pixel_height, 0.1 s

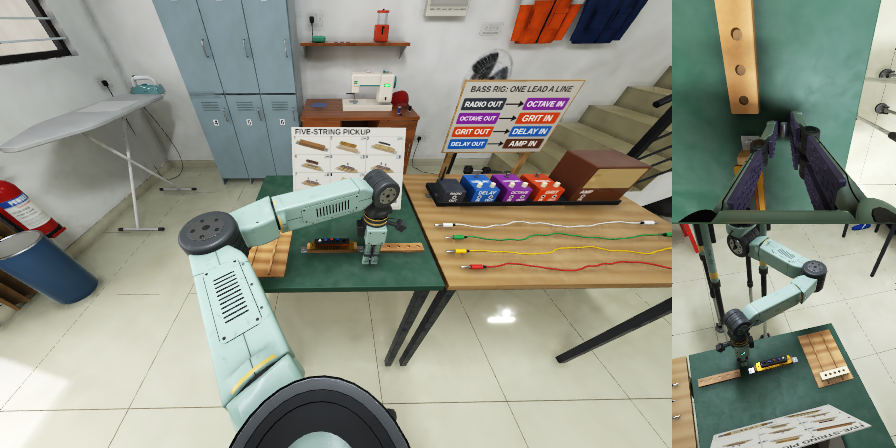R 103 534 442, 0 100 0, 1 0 -100, 16. Base. Camera 549, 0 67 74, 100 0 0

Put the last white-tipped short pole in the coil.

R370255014500500503500 B500500500
